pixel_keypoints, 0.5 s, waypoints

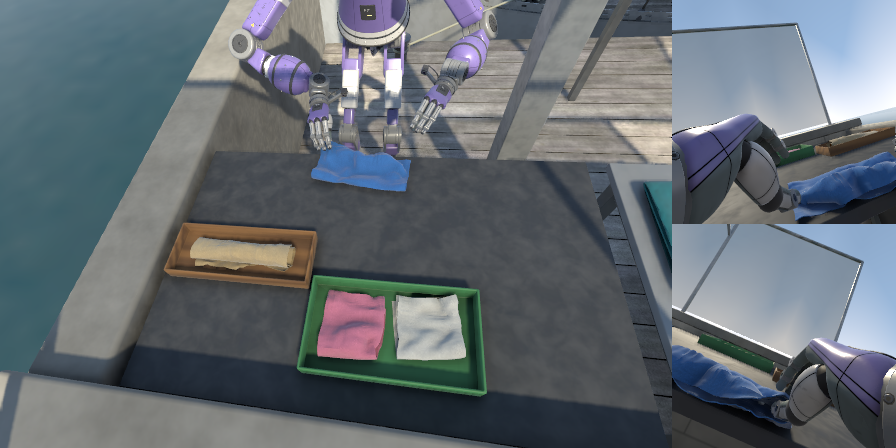R -24 -245 1102, 21 96 17, -21 22 -95, 15, tips 15 32 124, 21 62 125, 4 62 125, -13 63 122. L 231 -286 1034, -49 82 30, 19 -24 95, 45, tips 15 -17 124, 21 -77 125, 4 -77 125, -13 -77 122. Base. Camera 1647, -11 -52 -85

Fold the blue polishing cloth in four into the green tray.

R481321499492379505488380494t500492500i500507500m500508500r500507500 L601296500577353496578352504t500500500i500500500m500500500 B500500500
